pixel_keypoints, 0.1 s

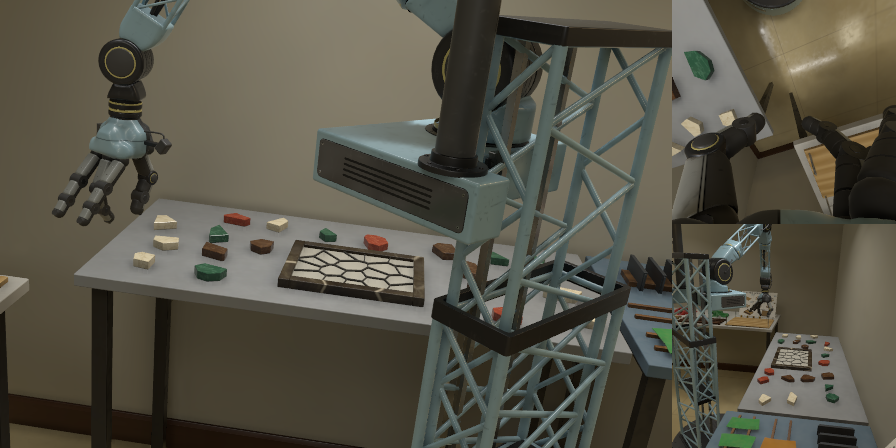R -405 -31 1453, -11 95 30, -49 21 -85, 50, tips 0 -38 176, 30 125 157, 0 35 178, -30 125 157. Base. Camera 681, 11 -94 -33

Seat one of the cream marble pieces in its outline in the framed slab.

R299381551308463551284475549t500500500i500500500m500500501r500500500 B500500500
